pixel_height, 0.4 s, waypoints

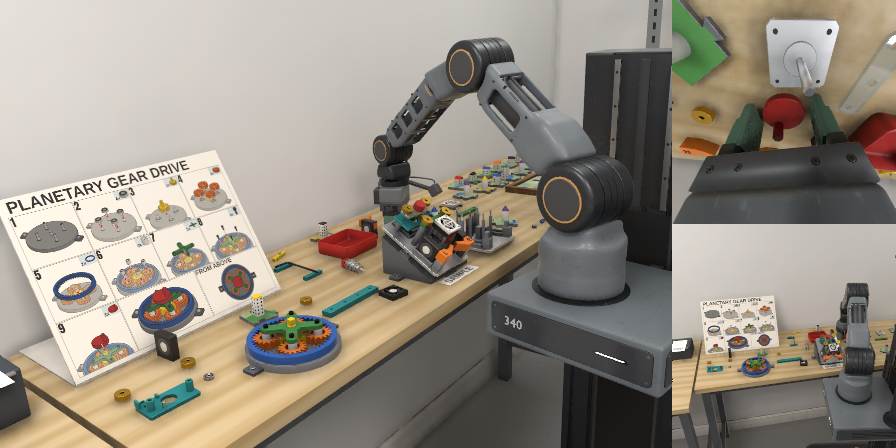R 112 466 1467, 0 100 0, -28 0 -96, 60. Base. Camera 482, -2 29 96, 100 7 0

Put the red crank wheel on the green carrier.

R395225015500500500476
